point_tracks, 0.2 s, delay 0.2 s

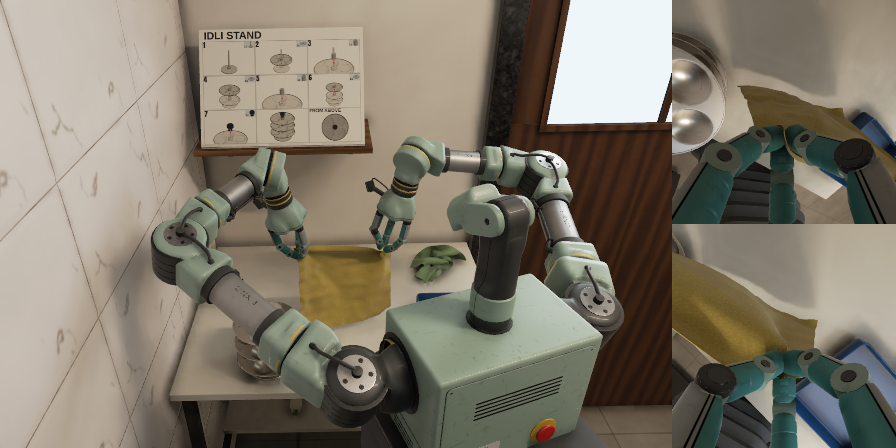R 117 49 1312, -24 83 51, 93 5 36, 0, tips 0 -6 147, 6 2 146, -10 6 148. L -87 64 1262, 22 75 62, 22 -66 72, 0, tips 0 8 148, 5 -4 149, -5 -5 148. Base. Camera 959, -2 -86 -51
0: (397.9, 201.3, 1.250)
1: (379.4, 243.0, 1.308)
2: (386.9, 243.3, 1.315)
3: (0.000, -0.006, 0.147)
4: (0.006, 0.002, 0.146)
5: (-0.010, 0.006, 0.148)
10: (282.9, 211.2, 1.188)
11: (298.6, 247.6, 1.270)
12: (296.3, 253.6, 1.255)
13: (0.000, 0.008, 0.148)
14: (0.005, -0.004, 0.149)
15: (-0.005, -0.005, 0.148)
base: (0.000, 0.000, 0.000)

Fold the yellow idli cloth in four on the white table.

0: (398.0, 201.3, 1.250)
1: (378.6, 243.0, 1.307)
2: (388.0, 243.4, 1.316)
3: (0.000, 0.009, 0.138)
4: (-0.011, -0.006, 0.135)
5: (0.009, -0.006, 0.135)
10: (282.7, 211.1, 1.188)
11: (299.2, 245.6, 1.274)
12: (295.4, 255.5, 1.250)
13: (0.000, -0.009, 0.138)
14: (-0.015, 0.009, 0.133)
15: (0.015, 0.008, 0.134)
